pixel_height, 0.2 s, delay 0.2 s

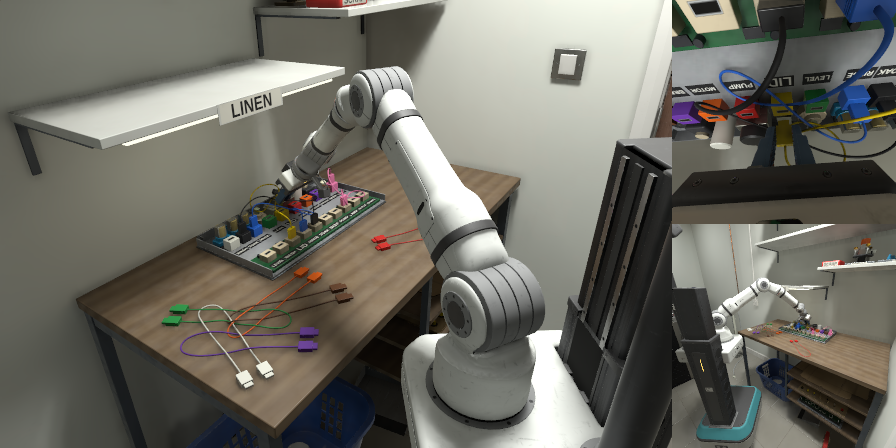R -169 570 1242, -51 77 39, -61 0 -80, 21. Base. Camera 651, -2 47 88, 100 4 0

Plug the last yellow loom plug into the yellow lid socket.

R283200070500498499479 B500500500
